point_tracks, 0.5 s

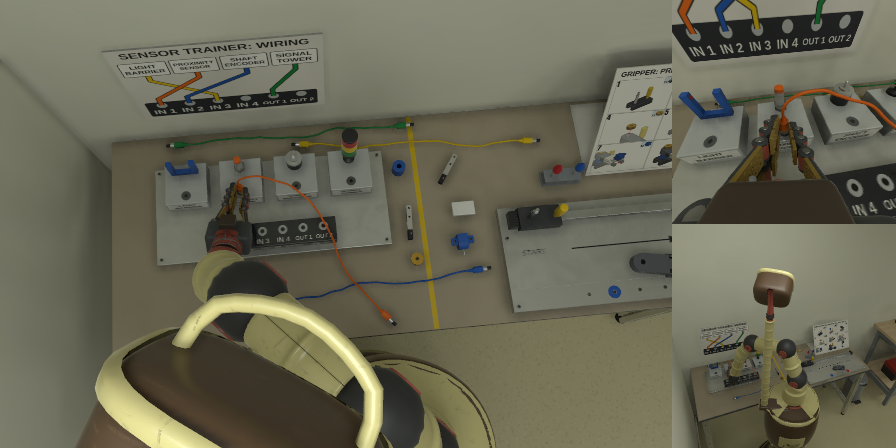R -224 -67 1461, 2 -64 77, 100 2 -1, 13. Camera 1485, 0 -26 -96
0: (230.2, 227.7, 1.369)
1: (230.5, 193.8, 1.461)
2: (245.1, 194.1, 1.461)

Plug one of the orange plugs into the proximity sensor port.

0: (230.3, 227.9, 1.369)
1: (226.7, 194.0, 1.461)
2: (249.1, 194.4, 1.461)
